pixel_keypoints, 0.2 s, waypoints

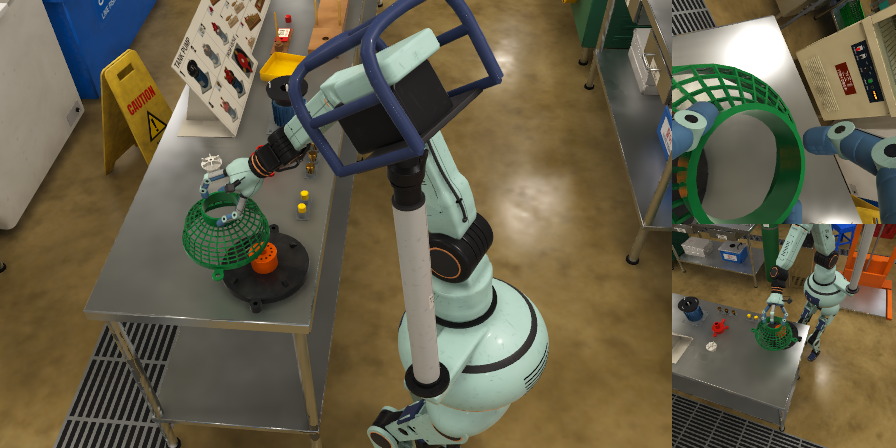R -291 -57 1609, -74 48 47, -36 -88 32, 75, tips 0 -59 146, 21 12 142, -44 32 146. Base. Camera 2169, -5 -69 -72

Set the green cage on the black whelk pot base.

R435433496405492499396449497t500521499i500500500m517474496 B500500500
